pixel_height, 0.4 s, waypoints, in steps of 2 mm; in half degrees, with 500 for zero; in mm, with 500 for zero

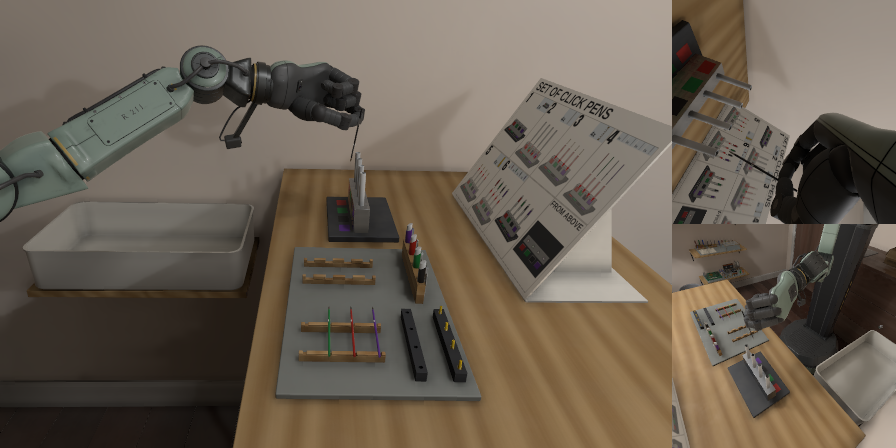R 51 186 789, 89 29 -36, 41 -14 90, 0, tips 23 48 129, 26 61 130, 8 54 77, -13 52 68. Camera 1225, 1 43 90, 100 -3 0

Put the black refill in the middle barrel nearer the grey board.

R366116516482489489500t501507496i500496498m500500499r500500500
